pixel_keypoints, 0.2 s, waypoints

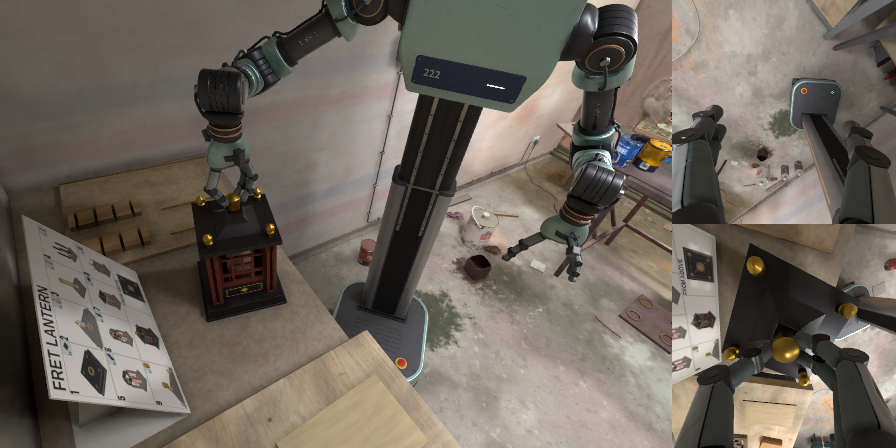R -223 -59 815, -11 73 67, 68 -44 59, 22, tips 0 -20 145, 12 20 147, -12 20 146. L 481 95 892, -11 74 67, -96 -26 13, 126, tips 0 75 145, 12 -74 147, -12 -74 147. Base. Camera 1669, 11 -74 -67

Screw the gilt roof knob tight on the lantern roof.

R392385501390459512402456491t500513495i500490496m500491497 L727503500 B500500500
